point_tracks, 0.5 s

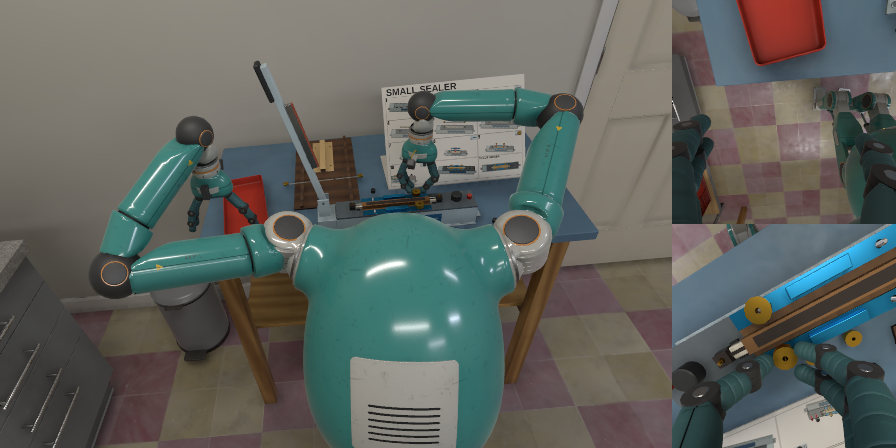R 220 -101 1193, 6 76 65, -93 -20 32, 18, tips 0 -18 146, 12 17 147, -12 17 146. L -261 -2 1021, 8 75 66, 99 0 -11, 126, tips 0 75 145, 12 -74 147, -12 -74 147. Base. Camera 826, -8 -75 -66
0: (418.7, 147.5, 1.115)
1: (422.8, 187.0, 1.187)
2: (409.1, 184.6, 1.199)
3: (0.000, -0.018, 0.146)
4: (0.012, 0.017, 0.147)
5: (-0.012, 0.017, 0.146)
10: (209.3, 180.5, 0.942)
11: (253.5, 222.3, 1.013)
12: (193.0, 222.4, 1.029)
13: (0.000, 0.075, 0.145)
14: (0.012, -0.074, 0.147)
15: (-0.012, -0.074, 0.147)
base: (0.000, 0.000, 0.000)

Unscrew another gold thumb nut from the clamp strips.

0: (418.3, 147.6, 1.114)
1: (416.4, 190.1, 1.178)
2: (414.5, 181.9, 1.207)
3: (0.000, -0.018, 0.145)
5: (-0.012, 0.017, 0.147)
10: (209.2, 180.4, 0.942)
11: (253.5, 222.2, 1.012)
12: (192.9, 222.4, 1.029)
